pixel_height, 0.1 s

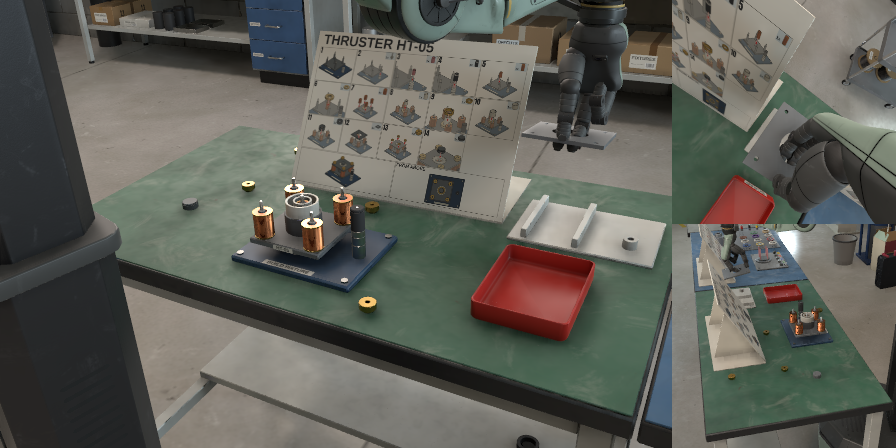R 323 384 966, -34 76 -56, 39 65 65, 11, tips 21 47 145, 31 79 151, 9 76 151, -14 51 67. Base. Camera 565, -2 47 88, 100 5 0

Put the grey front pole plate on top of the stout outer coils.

R566125194501500500489t502512495i498485496m499487493r500500500 B500500500
